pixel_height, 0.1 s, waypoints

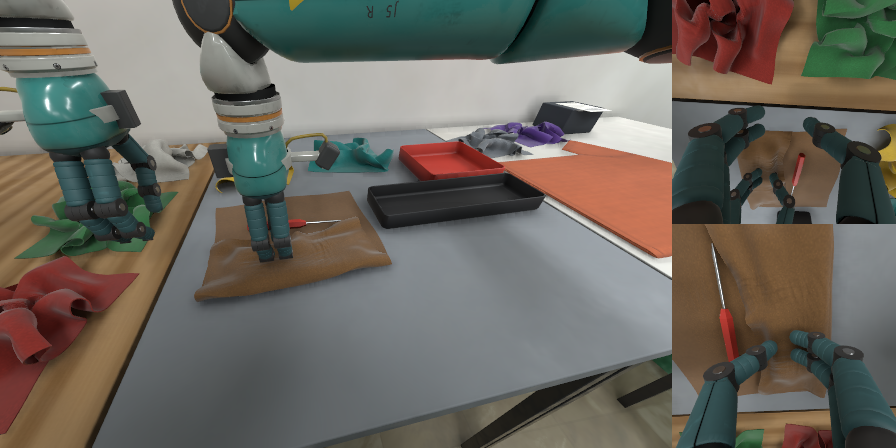R -79 216 240, 0 100 0, 19 0 -98, 14, tips 0 -16 146, 12 14 146, -12 15 147. L -235 170 237, 0 100 -1, -21 1 98, 42, tips 0 30 145, 12 -29 147, -12 -29 147. Base. Head -12 38. Camera 247, 0 61 79, 100 0 0

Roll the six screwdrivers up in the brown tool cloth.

R276249030500500500501t500500499i500501501m500502501 L142214077501500500499t500500500i500500500m500500500 B500500500 E496498
